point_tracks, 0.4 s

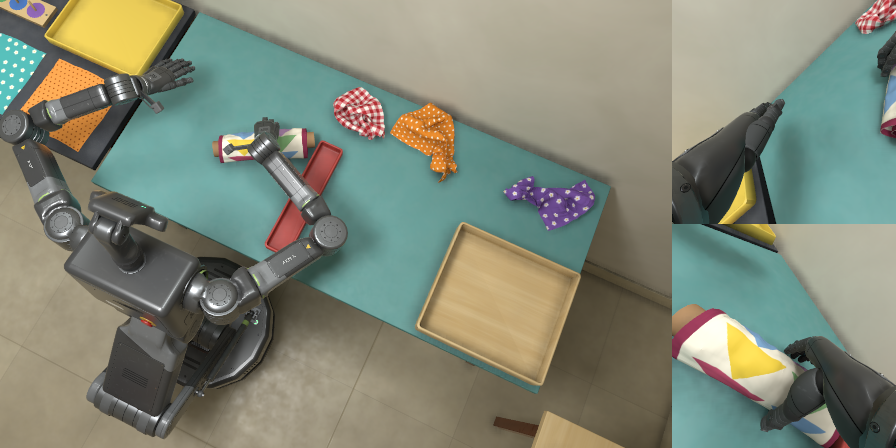R -226 -254 1726, 0 28 96, -10 -96 28, 96, tips 15 -12 123, 21 106 124, 4 106 125, -13 107 122, -28 104 102. L -498 -397 1667, 4 21 98, -57 81 -15, 29, tips 56 -104 74, 27 -143 97, 4 -153 102, -18 -145 98, -40 -122 85. Base. Camera 1626, 1 -28 -96
0: (258.7, 125.8, 1.611)
1: (264.9, 159.8, 1.710)
2: (262.5, 126.3, 1.742)
3: (0.015, -0.012, 0.123)
4: (0.021, 0.106, 0.124)
5: (0.004, 0.106, 0.125)
6: (-0.013, 0.107, 0.122)
7: (-0.028, 0.104, 0.102)
10: (158.2, 74.6, 1.550)
11: (167.1, 99.4, 1.664)
12: (176.9, 87.0, 1.671)
13: (0.056, -0.104, 0.074)
14: (0.027, -0.143, 0.097)
15: (0.004, -0.153, 0.102)
16: (-0.018, -0.145, 0.098)
17: (-0.040, -0.122, 0.085)
base: (0.000, 0.000, 0.000)

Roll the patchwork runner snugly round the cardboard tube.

0: (259.2, 127.0, 1.619)
1: (265.3, 160.7, 1.718)
2: (263.0, 127.3, 1.751)
5: (0.004, 0.107, 0.125)
6: (-0.013, 0.106, 0.122)
10: (158.2, 74.6, 1.550)
11: (167.1, 99.4, 1.664)
12: (177.0, 87.0, 1.671)
13: (0.055, -0.104, 0.074)
16: (-0.018, -0.144, 0.098)
17: (-0.040, -0.123, 0.086)
